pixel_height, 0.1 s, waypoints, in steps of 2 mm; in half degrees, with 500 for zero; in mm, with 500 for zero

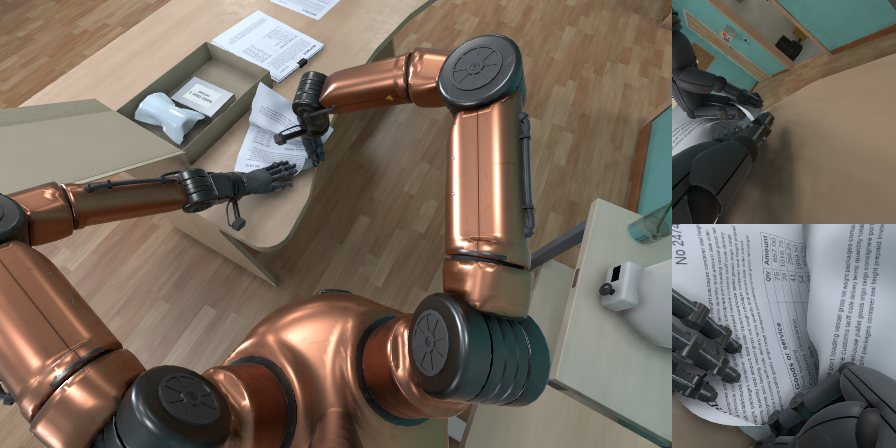R -55 636 493, 16 92 -36, -29 39 87, 0, tips 13 31 106, 18 42 105, 4 39 106, -11 38 102. L -163 681 420, 16 98 16, -71 22 -66, 25, tips 47 -87 63, 22 -121 81, 4 -129 85, -15 -122 81. Camera 1402, 0 90 44, 100 0 0

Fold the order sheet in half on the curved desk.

R313159382483500491500t500510497i500494498m500497499 L271194360499500501498t500500501i500501502m499504504r500500500
